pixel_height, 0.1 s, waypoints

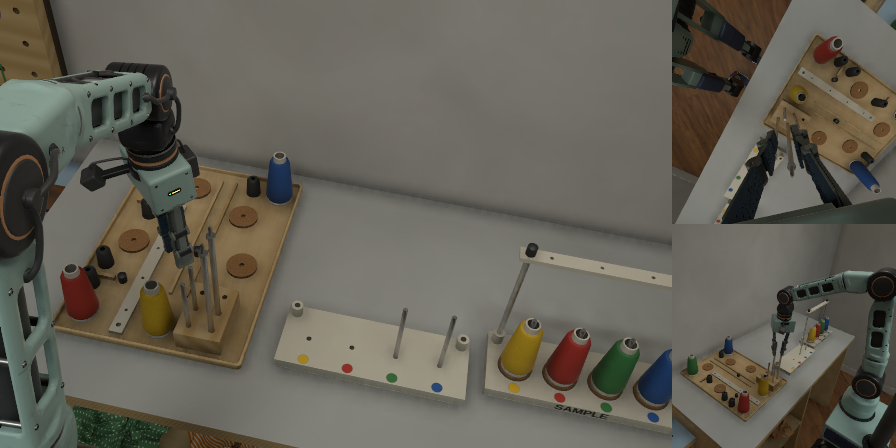R -185 782 695, 6 100 2, -58 1 82, 26. Base. Camera 1028, 4 72 69, 100 -6 0

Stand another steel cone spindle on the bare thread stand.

R178266200501500501500 B500500500
